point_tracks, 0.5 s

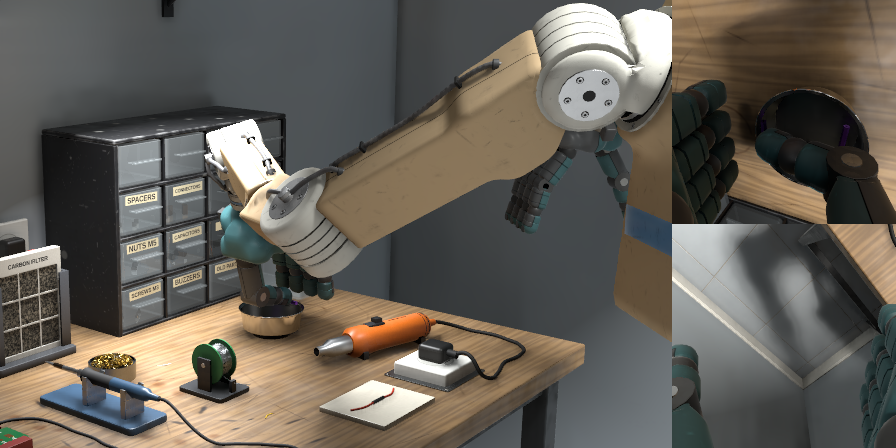R 389 -20 1809, -1 97 23, -99 2 -16, 156, tips 0 -96 181, 43 93 184, 14 93 184, -14 93 184, -43 93 184. L -87 119 1719, 20 85 49, -59 51 -63, 24, tips 0 -11 167, 43 -60 184, 14 -60 184, -14 -60 184, -43 -60 184. Camera 556, 2 -97 -23
0: (580.5, 136.9, 1.782)
1: (627.5, 209.5, 1.823)
2: (523.3, 211.6, 1.796)
3: (0.000, -0.096, 0.181)
4: (0.043, 0.093, 0.184)
5: (0.014, 0.093, 0.184)
6: (-0.014, 0.093, 0.184)
7: (-0.043, 0.093, 0.184)
10: (260.0, 235.1, 1.660)
11: (269.5, 308.8, 1.705)
12: (287.0, 293.1, 1.733)
13: (0.000, -0.011, 0.167)
14: (0.043, -0.060, 0.184)
15: (0.014, -0.060, 0.184)
16: (-0.014, -0.060, 0.184)
17: (-0.043, -0.060, 0.184)

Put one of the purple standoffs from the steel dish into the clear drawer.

0: (580.4, 136.9, 1.782)
1: (627.4, 209.5, 1.823)
2: (523.2, 211.6, 1.795)
10: (263.0, 232.4, 1.664)
11: (271.2, 306.7, 1.707)
12: (289.0, 291.5, 1.736)
14: (0.043, -0.061, 0.184)
15: (0.014, -0.061, 0.184)
16: (-0.014, -0.061, 0.184)
17: (-0.043, -0.061, 0.184)
